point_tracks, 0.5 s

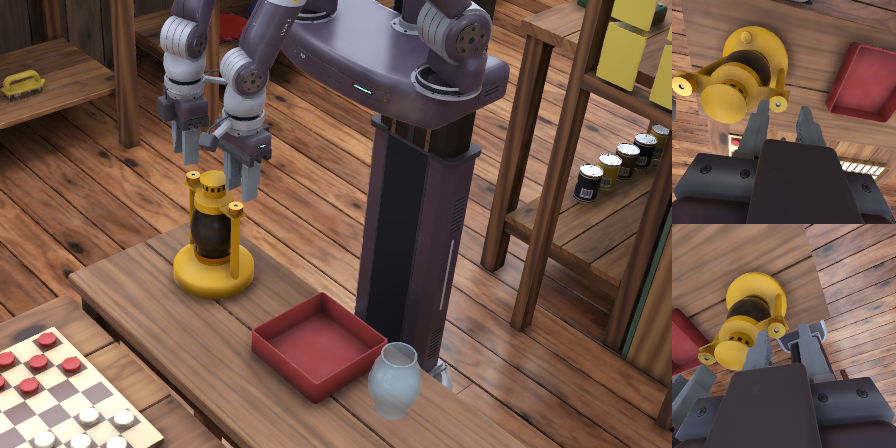R -271 -131 1761, -8 81 59, -49 -54 68, 34. L -164 -63 1690, -8 81 59, 70 47 -55, 34. Base. Camera 1983, 8 -81 -58
0: (184.2, 91.7, 1.691)
1: (191.0, 157.9, 1.743)
2: (179.5, 143.3, 1.780)
10: (242.1, 126.7, 1.619)
11: (250.6, 193.5, 1.675)
12: (230.5, 179.6, 1.704)
base: (0.000, 0.000, 0.000)

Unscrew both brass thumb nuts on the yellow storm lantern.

0: (191.7, 111.7, 1.707)
1: (192.0, 177.5, 1.756)
2: (193.3, 161.5, 1.799)
10: (236.7, 145.1, 1.641)
11: (244.3, 210.8, 1.696)
12: (226.4, 196.0, 1.728)
